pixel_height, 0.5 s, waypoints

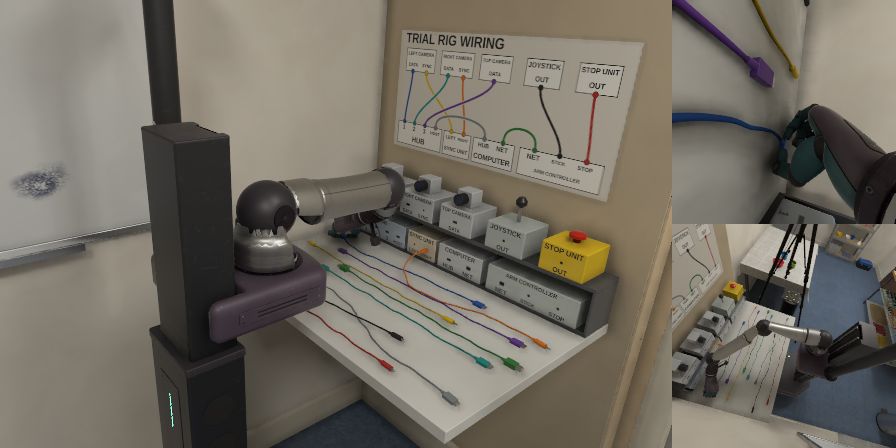R 49 682 1632, -3 72 69, -100 -1 -3, 7, tips 17 31 106, 18 62 108, 6 43 74, -10 40 66, -21 39 60. Base. Camera 683, 1 36 93, 100 -4 0

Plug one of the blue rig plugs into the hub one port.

R343237000500500500493t501505498i501494497m500500495r500500496l501501496 B500500500
